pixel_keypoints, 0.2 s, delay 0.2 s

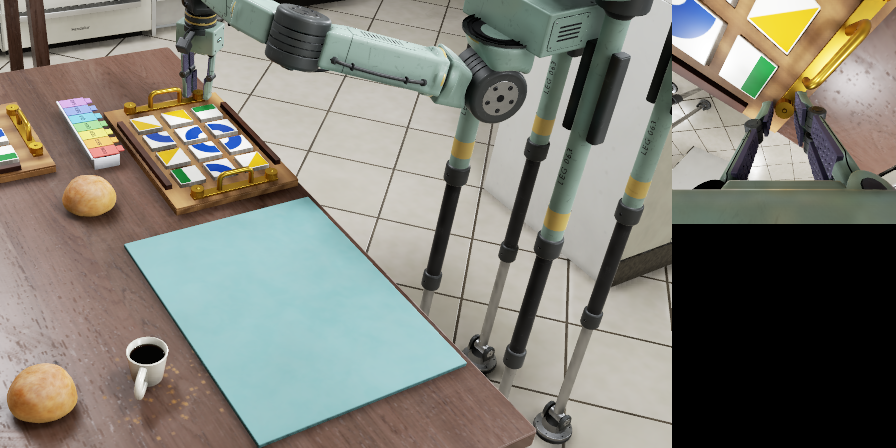R -286 -283 1934, -11 80 59, -93 -29 21, 27. Base. Camera 986, 11 -80 -59

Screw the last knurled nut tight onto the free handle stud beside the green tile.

R364217500372300502355293499 B500500500
